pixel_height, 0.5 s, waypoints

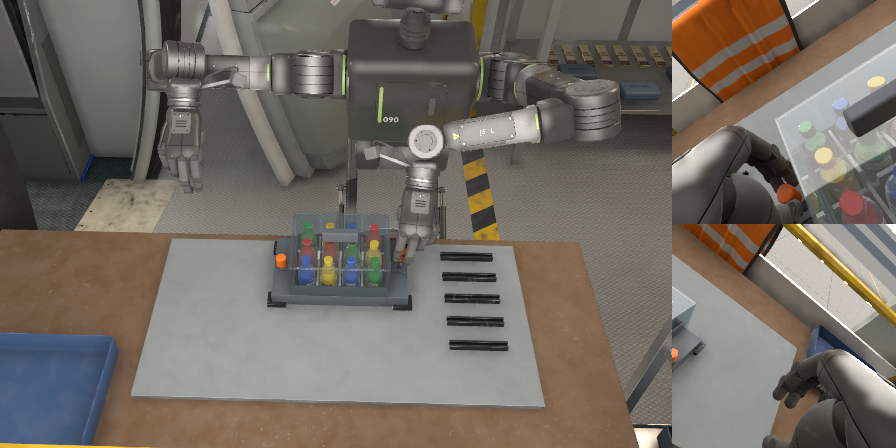R -267 874 945, 1 100 -5, -4 -5 -100, 34, tips 14 22 124, 24 72 126, 6 72 126, -10 41 66, -22 39 59. L 130 995 864, -13 99 -5, 3 5 100, 12, tips 16 -33 125, 24 -58 125, 6 -60 125, -10 -41 56, -22 -41 51. Base. Camera 1087, 0 73 69, 100 0 0

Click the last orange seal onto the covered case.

R196177213500500500501t500500500i500500500m500500500r500500499l500500499 L400252086500500500488t500489497i499504498m500508497r499498499l500499500 B500500500
